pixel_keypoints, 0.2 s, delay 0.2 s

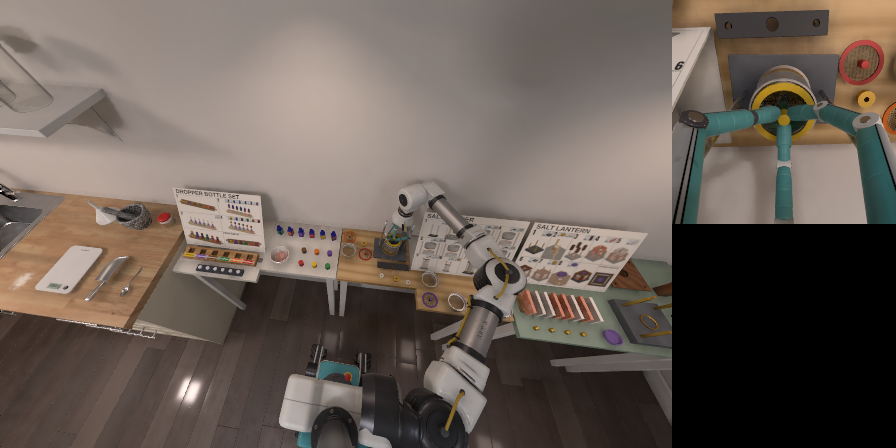R 271 67 1042, 0 56 83, -78 -52 36, 7, tips 0 -10 198, 9 5 199, -8 5 199. Base. Camera 1877, 0 -57 -82

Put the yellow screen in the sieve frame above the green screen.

R562500508557522510555521505t500509497i485492494m515492494 B500500500
